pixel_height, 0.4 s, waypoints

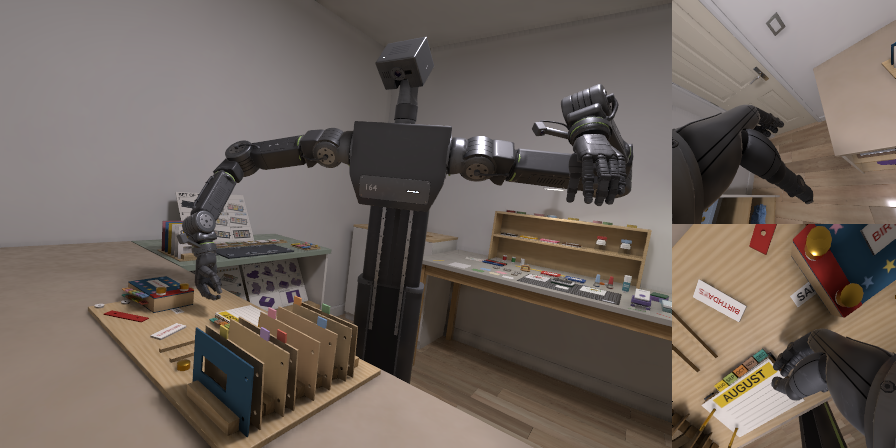R -286 323 902, 75 47 -47, -41 88 23, 7, tips 12 30 103, 20 49 105, 6 50 105, -8 35 49, -19 34 45. L 428 -19 610, 0 100 0, 29 0 96, 81, tips 13 10 103, 18 -89 104, 3 -90 105, -11 -90 102, -24 -88 86. Base. Camera 400, 1 12 99, 99 -10 0

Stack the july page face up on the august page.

R214278121461490505501t501499500i500500501m499500500r500498505l501499503 L580197419500500500500 B500500500
